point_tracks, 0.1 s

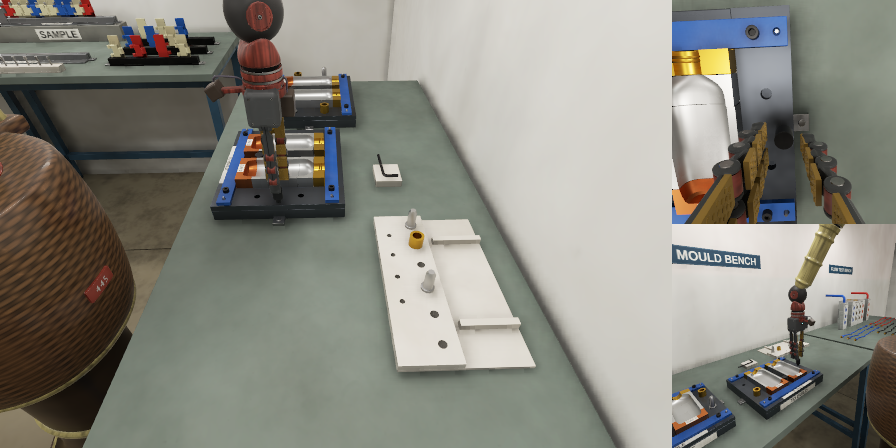R -115 -90 677, 0 74 67, 2 67 -74, 32. Camera 481, -1 -74 -67
0: (266.9, 116.5, 0.597)
1: (276.1, 168.3, 0.696)
2: (273.3, 183.7, 0.658)

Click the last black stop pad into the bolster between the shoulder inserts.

0: (268.1, 123.1, 0.605)
1: (277.0, 173.3, 0.704)
2: (274.3, 188.9, 0.666)
